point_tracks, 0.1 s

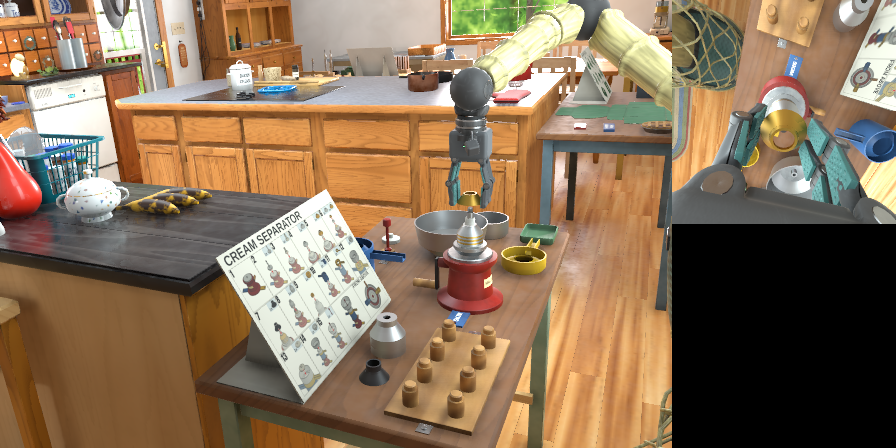R 292 -60 1341, 6 94 34, -90 -10 43, 54. Base. Camera 668, -7 -94 -34
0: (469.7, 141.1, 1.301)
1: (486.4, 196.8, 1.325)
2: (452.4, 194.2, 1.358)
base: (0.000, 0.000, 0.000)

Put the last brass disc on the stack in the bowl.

0: (469.5, 144.8, 1.306)
1: (485.2, 199.9, 1.332)
2: (453.1, 197.4, 1.363)
base: (0.000, 0.000, -0.001)
